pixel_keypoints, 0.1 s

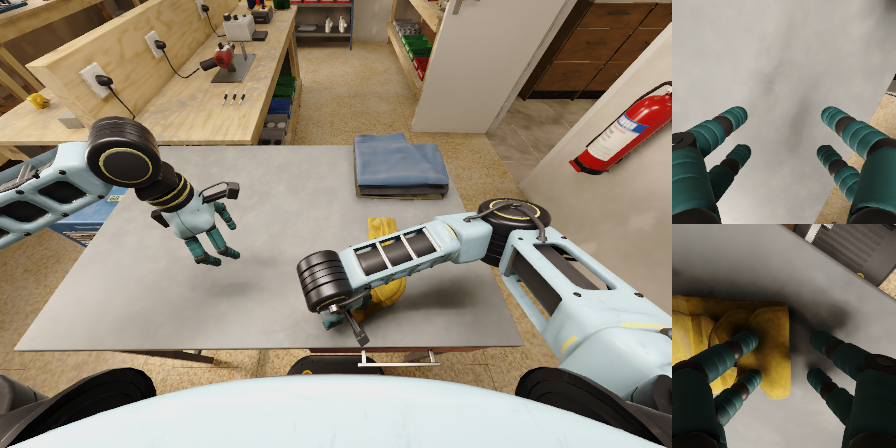R 22 184 507, 17 47 86, -84 53 -12, 40, tips 19 -28 131, 19 28 131, -19 28 131, -19 -28 131. L -229 37 456, 14 57 81, 34 74 -58, 58, tips 19 37 131, 19 -37 131, -19 -37 131, -19 38 131. Base. Head 0 55. Camera 661, 0 -57 -82

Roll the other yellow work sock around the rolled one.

R501604504519609502500629504t500500500i500500500m500500500r500499500 L347469501389547505387505497t500501499i500499500m500499499r500500500 B500500500
